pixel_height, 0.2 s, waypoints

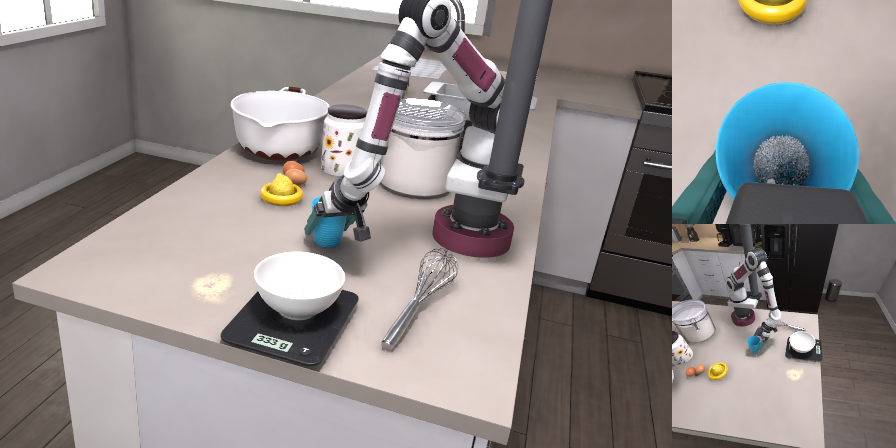R 26 594 1192, -23 77 60, 94 0 35, 68. Camera 625, 3 44 90, 100 -8 0

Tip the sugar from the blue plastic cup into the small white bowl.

R326216057500500500490
